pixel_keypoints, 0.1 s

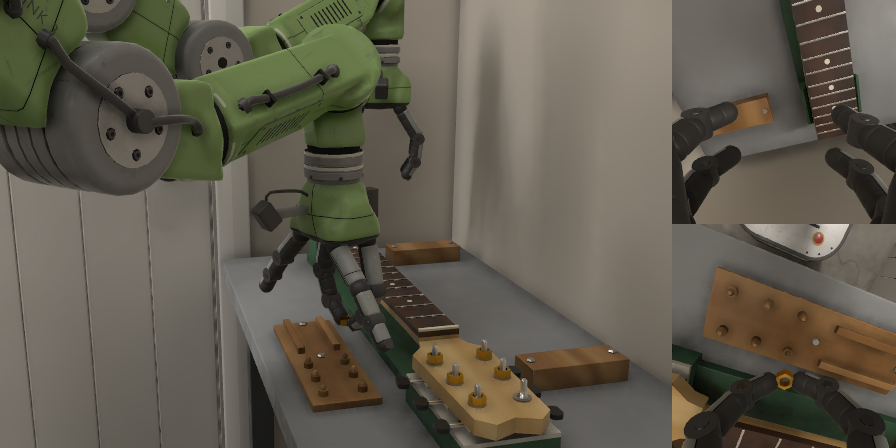R -2 100 833, 0 97 24, -59 -20 78, 126, tips 18 -104 128, 18 103 128, -18 13 145, -18 -13 144. L 62 -82 1178, 0 97 24, -100 -1 3, 66, tips 19 41 146, 18 -41 146, -18 -41 146, -18 41 146. Base. Camera 1222, 0 -97 -24

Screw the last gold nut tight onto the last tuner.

R517434465579631484460589450t500500500i500500501m500493497r500507497 L542293500511415500572416500t500500500i500499500m500499500r500501500 B500500500
